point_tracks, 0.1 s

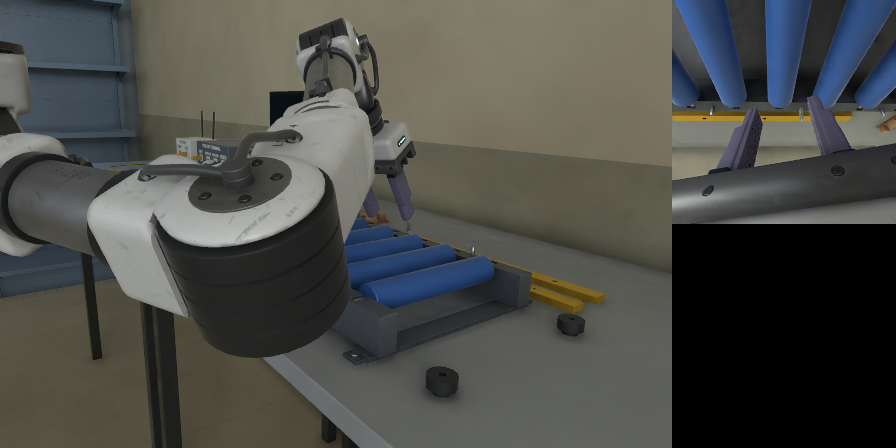R 73 -22 683, 35 77 53, -77 -8 63, 47. Base. Camera 1043, 2 -97 -24
0: (359.3, 132.0, 0.619)
1: (408.4, 208.9, 0.662)
2: (368.1, 205.8, 0.704)
base: (0.000, 0.000, 0.000)

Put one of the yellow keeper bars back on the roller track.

0: (380.4, 125.8, 0.628)
1: (421.4, 203.5, 0.675)
2: (380.2, 203.3, 0.706)
